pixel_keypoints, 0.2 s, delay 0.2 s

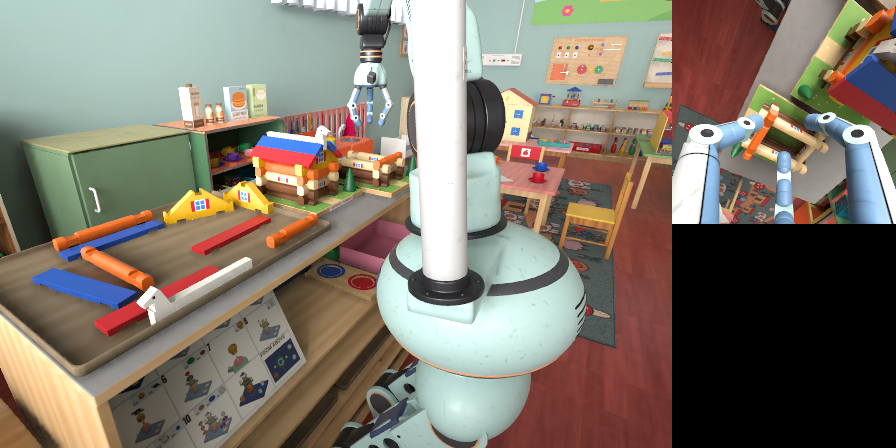R 96 -293 1067, 1 92 39, -83 -20 51, 53, tips 0 -34 146, 30 17 146, -30 17 147. Base. Camera 1197, 1 -92 -40

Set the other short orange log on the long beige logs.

R515277420524352424504350422t500500500i500500500m500500500 B500500500
